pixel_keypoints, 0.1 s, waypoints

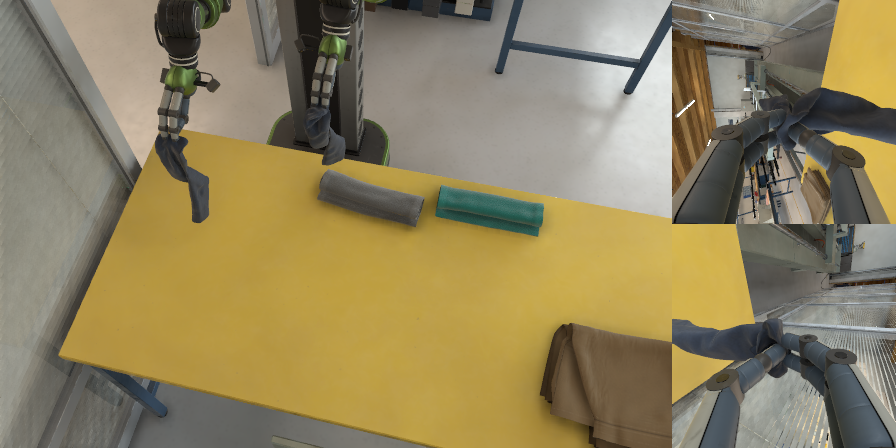R -347 -192 1362, -19 98 2, -14 -1 -99, 0, tips 0 -7 145, 12 6 147, -12 6 147. L -32 -263 1376, -21 96 -16, 10 18 98, 0, tips 0 10 145, 12 -5 147, -12 -5 147. Base. Camera 2328, -3 -47 -88

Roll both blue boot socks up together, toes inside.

R347280501338364500335362500t500516492i500486493m500488495 L496238500485317500484312500t500483492i500513493m500514494 B500500500
